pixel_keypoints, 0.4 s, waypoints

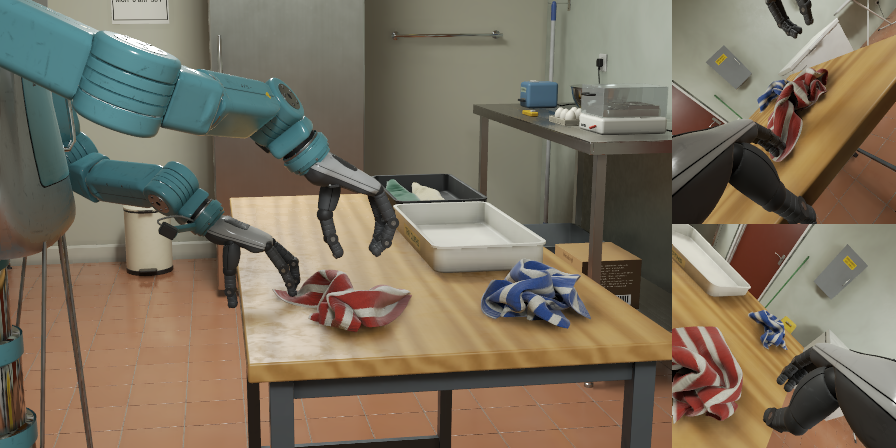R 28 31 1310, 7 97 22, 98 -11 16, 36, tips 15 21 124, 21 72 125, 4 72 125. L -120 112 1543, 22 96 20, -98 20 9, 83, tips 15 2 125, 21 -97 126, 4 -95 125. Base. Camera 437, -1 -98 -21

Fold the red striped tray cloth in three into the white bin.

R513403500498535500541528500t500500500i500500500m500500500 L404497503397611502449593503t500494499i500509499m500505500 B500500500
